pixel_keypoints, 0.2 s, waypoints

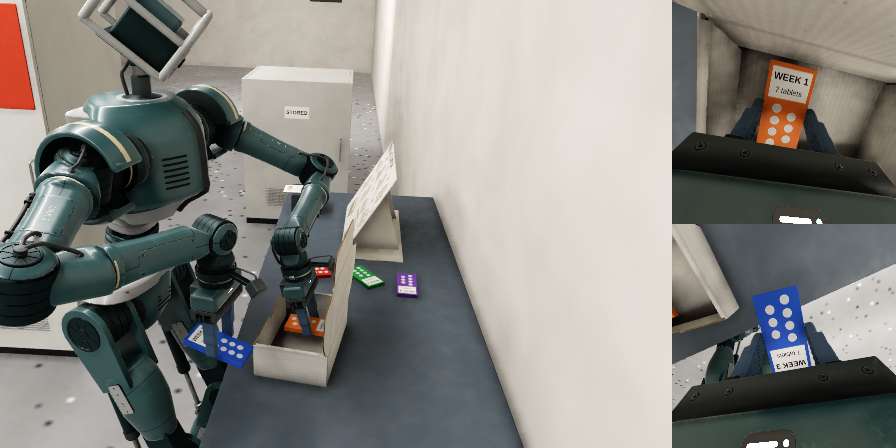R -210 209 969, -4 92 40, -24 38 -89, 55. L -59 228 1241, 20 92 34, -21 38 -90, 55. Base. Camera 753, 4 -92 -40

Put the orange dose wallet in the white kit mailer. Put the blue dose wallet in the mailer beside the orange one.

R382584500392655495377685506 L463590510470674503480641515 B500500500
